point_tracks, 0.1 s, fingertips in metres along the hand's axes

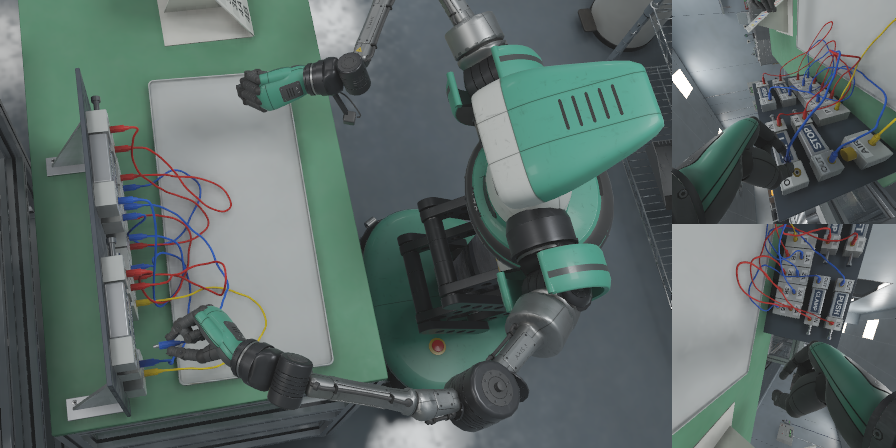R -169 -270 1633, -68 -38 62, -69 63 -37, 8, tips 15 31 124, 16 64 125, 7 44 74, -10 40 66, -22 39 59. L -251 185 1316, -89 29 34, 18 93 -33, 0, tips 15 -37 124, 16 -58 125, 7 -45 63, -10 -43 56, -22 -42 51. Base. Camera 1592, 13 -36 -93
0: (287.7, 100.6, 1.559)
1: (252.4, 78.2, 1.639)
2: (241.8, 86.4, 1.628)
3 thumb: (0.015, 0.031, 0.124)
4 index: (0.016, 0.064, 0.125)
5 middle: (0.007, 0.044, 0.074)
6 ring: (-0.010, 0.040, 0.066)
7 little: (-0.022, 0.039, 0.059)
10: (239.1, 323.0, 1.275)
11: (173.7, 348.8, 1.313)
12: (172.2, 336.2, 1.319)
13 thumb: (0.015, -0.037, 0.124)
14 index: (0.016, -0.058, 0.125)
15 middle: (0.007, -0.045, 0.063)
16 ring: (-0.010, -0.043, 0.056)
17 little: (-0.022, -0.042, 0.051)
base: (0.000, 0.000, 0.000)

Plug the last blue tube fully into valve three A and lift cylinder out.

0: (288.0, 100.4, 1.558)
1: (252.6, 77.9, 1.638)
2: (242.0, 86.2, 1.628)
3 thumb: (0.015, 0.030, 0.124)
5 middle: (0.006, 0.043, 0.074)
6 ring: (-0.010, 0.040, 0.065)
7 little: (-0.021, 0.039, 0.059)
10: (232.0, 324.8, 1.274)
11: (166.3, 350.8, 1.311)
12: (164.8, 338.1, 1.317)
13 thumb: (0.016, -0.049, 0.120)
14 index: (0.018, -0.047, 0.121)
16 ring: (-0.010, -0.044, 0.055)
17 little: (-0.021, -0.042, 0.051)
